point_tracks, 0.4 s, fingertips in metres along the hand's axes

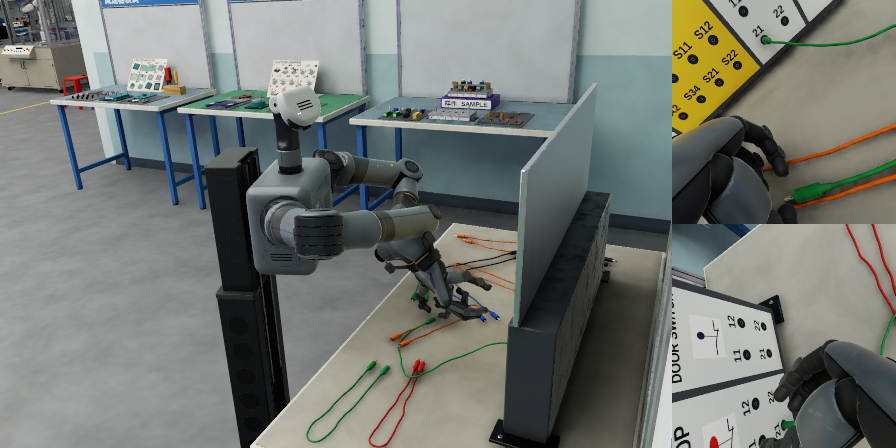R 334 169 1403, 98 21 -6, -22 97 -14, 36, tips 17 21 124, 26 73 125, 6 73 125, -13 40 67. L 276 250 1700, 6 92 39, -82 -18 55, 15, tips 18 -25 108, 26 -68 109, 6 -44 75, -13 -40 67. Base. Camera 921, -6 -92 -39
0: (429.7, 285.6, 1.410)
1: (483.8, 285.1, 1.407)
2: (479.2, 309.3, 1.399)
3 thumb: (0.017, 0.021, 0.124)
4 index: (0.026, 0.073, 0.125)
5 middle: (0.006, 0.073, 0.125)
6 ring: (-0.013, 0.040, 0.067)
10: (434.9, 275.0, 1.653)
11: (429.2, 311.7, 1.710)
12: (440.5, 315.0, 1.691)
13 thumb: (0.018, -0.025, 0.108)
14 index: (0.026, -0.068, 0.109)
15 middle: (0.006, -0.044, 0.075)
16 ring: (-0.013, -0.040, 0.067)
base: (0.000, 0.000, 0.000)

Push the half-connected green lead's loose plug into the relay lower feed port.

0: (429.7, 285.7, 1.410)
1: (483.8, 285.1, 1.407)
2: (479.3, 309.3, 1.399)
6 ring: (-0.013, 0.040, 0.066)
10: (433.1, 283.5, 1.658)
11: (427.7, 319.7, 1.716)
12: (439.1, 323.0, 1.697)
15 middle: (0.006, -0.044, 0.074)
16 ring: (-0.013, -0.040, 0.066)
